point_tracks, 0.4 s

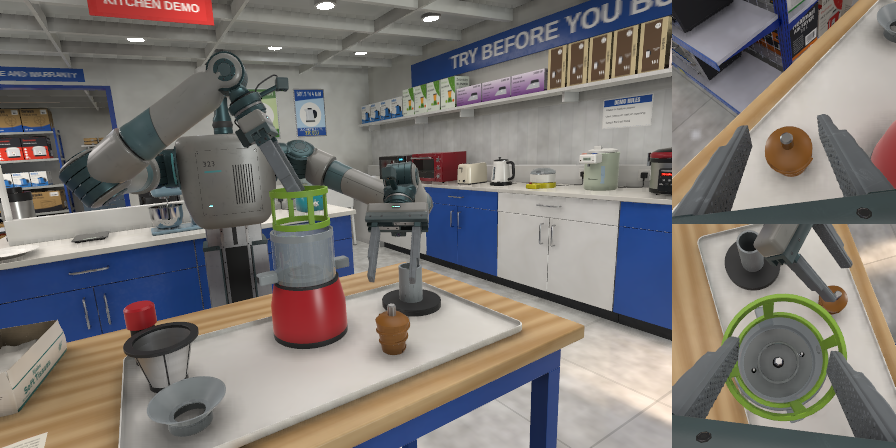R -83 -71 787, 50 85 18, 4 19 -98, 89. L 108 98 736, -17 79 -58, -96 1 29, 68. Camera 390, -7 -98 -19
0: (264.2, 136.8, 0.765)
1: (296.6, 186.1, 0.840)
2: (293.1, 191.2, 0.733)
10: (395.5, 224.5, 0.806)
11: (368.5, 273.2, 0.748)
12: (413.7, 274.6, 0.723)

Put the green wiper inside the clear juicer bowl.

0: (263.9, 143.2, 0.767)
1: (296.3, 191.6, 0.845)
2: (292.6, 197.9, 0.733)
10: (395.4, 224.5, 0.805)
11: (368.4, 273.2, 0.748)
12: (413.6, 274.6, 0.723)
